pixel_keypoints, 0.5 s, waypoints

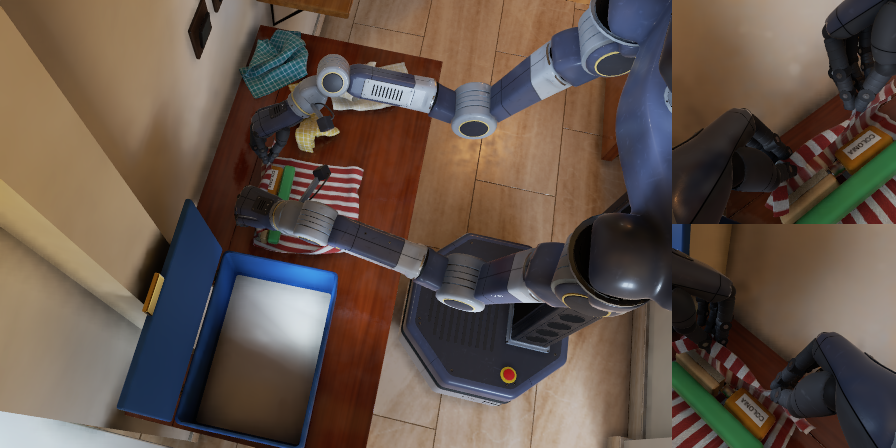R -150 -145 1283, -19 64 75, -96 3 -27, 0, tips 16 40 125, 21 49 125, 7 46 125, -12 47 121, -28 49 109. L -169 -35 1253, -19 15 97, 89 45 10, 0, tips 16 -42 125, 22 -51 126, 4 -47 125, -12 -47 122, -28 -49 109. Base. Camera 1233, 2 -37 -93

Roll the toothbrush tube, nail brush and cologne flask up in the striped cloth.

R449344499448405502439405503t503532484i498481491m498492495r500500500l500500500 L434461498437481498428475499t503468484i497520491m501509495r500500500l500499500 B500500500
